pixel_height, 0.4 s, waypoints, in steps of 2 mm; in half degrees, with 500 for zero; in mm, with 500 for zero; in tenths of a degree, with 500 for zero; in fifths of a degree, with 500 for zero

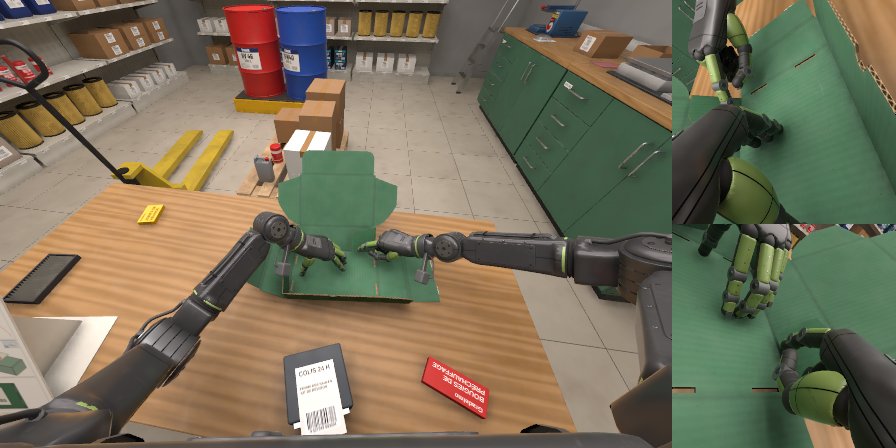R 132 600 399, -22 96 15, -79 -26 55, 0, tips 33 78 95, 30 111 121, 6 40 64, -10 38 59, -22 37 55. L -39 596 357, 2 100 0, -98 2 -17, 96, tips 15 12 123, 21 -106 124, 4 -106 125, -13 -107 122, -28 -104 102. Base. Head -1 48. Camera 1412, 0 74 67, 100 0 0

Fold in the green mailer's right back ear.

R401255421500499500500t500500500i499499500m500500500r500500500l500500500 L322270406499500501500t500499500i500501501m500500500r500500500l500500500 B500500501
